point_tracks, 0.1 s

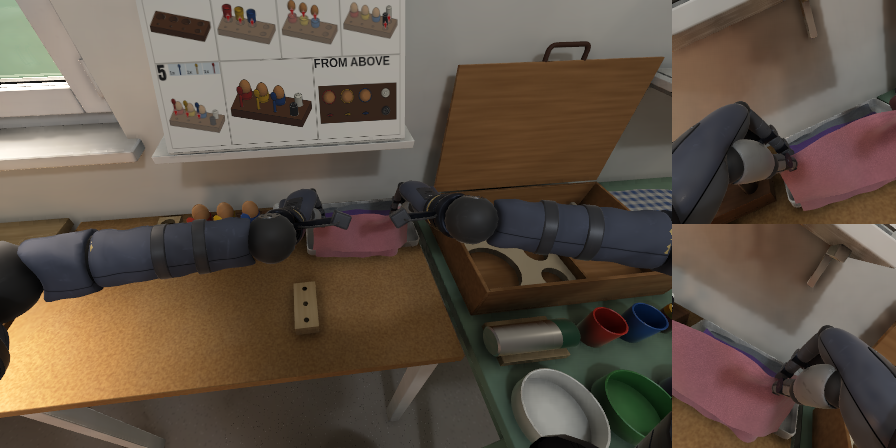R 130 -18 652, -22 43 88, -14 -90 40, 0, tips 15 45 125, 16 57 127, 7 45 63, -10 43 56, -22 41 51. L -32 -6 642, 29 37 88, 9 91 -41, 0, tips 16 -44 125, 17 -57 127, 6 -45 63, -10 -43 56, -22 -42 51. Base. Head -12 46. Camera 617, 0 -69 -72
0: (419.5, 185.7, 0.547)
1: (394.9, 219.0, 0.648)
2: (392.9, 210.9, 0.656)
3: (0.015, 0.045, 0.125)
4: (0.016, 0.057, 0.127)
5: (0.007, 0.045, 0.063)
6: (-0.010, 0.043, 0.056)
7: (-0.022, 0.041, 0.051)
10: (298.0, 195.5, 0.536)
11: (320.5, 224.5, 0.638)
12: (319.9, 216.1, 0.646)
13: (0.016, -0.044, 0.125)
14: (0.017, -0.057, 0.127)
15: (0.006, -0.045, 0.063)
16: (-0.010, -0.043, 0.056)
17: (-0.022, -0.042, 0.051)
base: (0.000, 0.000, 0.000)
head: (-0.208, 0.802)

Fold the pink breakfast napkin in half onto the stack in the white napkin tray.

0: (422.1, 183.0, 0.555)
1: (397.2, 215.4, 0.658)
2: (395.3, 207.4, 0.665)
3: (0.018, 0.069, 0.115)
4: (0.021, 0.032, 0.116)
5: (0.007, 0.044, 0.063)
6: (-0.010, 0.042, 0.056)
7: (-0.021, 0.041, 0.051)
10: (302.5, 193.1, 0.545)
11: (324.0, 220.9, 0.648)
12: (323.3, 212.4, 0.656)
13: (0.018, -0.070, 0.115)
14: (0.020, -0.030, 0.115)
17: (-0.021, -0.042, 0.051)
